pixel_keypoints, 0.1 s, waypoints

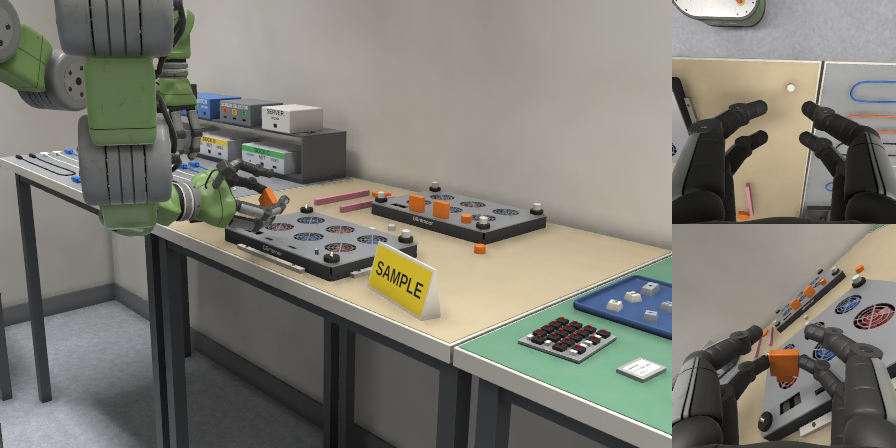R -112 -51 1241, 75 -10 65, 45 80 -40, 42, tips 18 -29 147, 18 29 147, -18 22 146, -18 -23 146. L -321 -144 1476, -1 97 26, -66 -20 72, 34, tips 18 25 147, 18 -25 146, -18 -25 147, -18 25 146. Base. Camera 382, 1 -97 -26

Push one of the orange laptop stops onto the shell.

R369480505421454509440473499t500500500i500500500m500480493r500520493 L338302500334389502349396499t500500500i500500500m500499500r500500500 B501500500
